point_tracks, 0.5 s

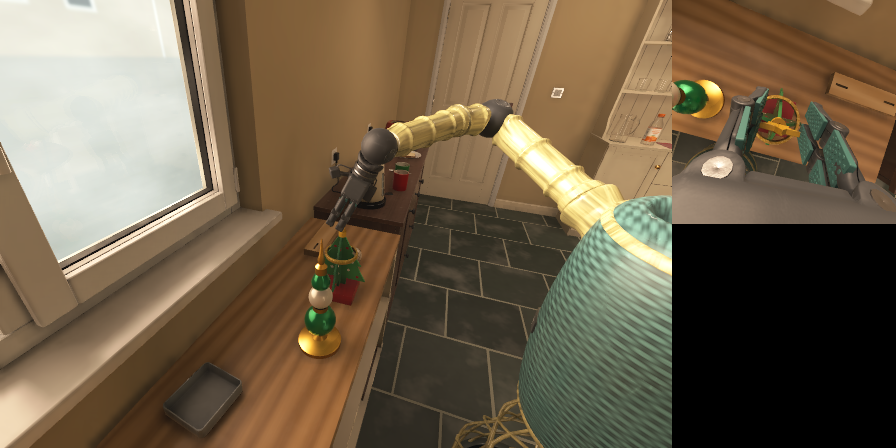R 10 -17 873, -41 73 54, 29 -46 84, 48. Camera 665, 4 -88 -48
0: (357.6, 182.6, 0.808)
1: (335.0, 222.4, 0.844)
2: (341.8, 211.7, 0.901)

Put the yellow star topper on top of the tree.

0: (357.6, 182.7, 0.808)
1: (333.9, 224.4, 0.835)
2: (342.8, 210.2, 0.910)
